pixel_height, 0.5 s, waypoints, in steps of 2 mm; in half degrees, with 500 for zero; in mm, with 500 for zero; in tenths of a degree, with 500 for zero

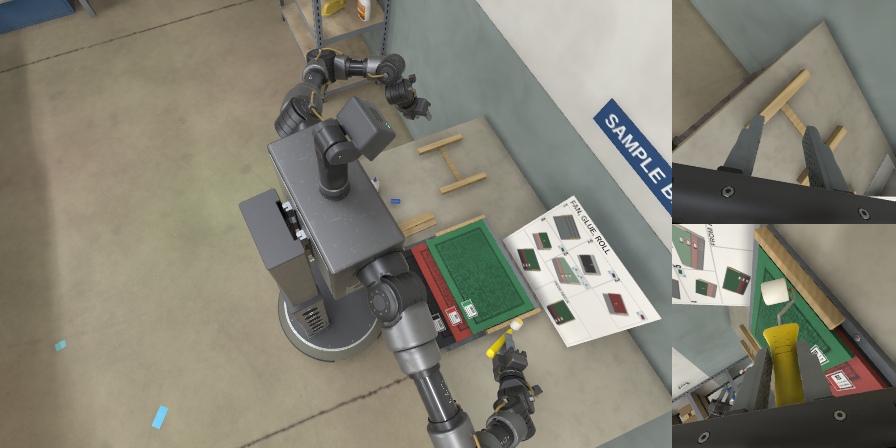R 492 1263 121, 21 56 80, -25 82 -51, 26. L 294 1195 926, 55 82 16, 76 -41 -51, 40. Base. Camera 2161, -3 92 38, 100 3 0

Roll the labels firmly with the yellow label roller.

R510358419450482406474 L422115483 B500500500
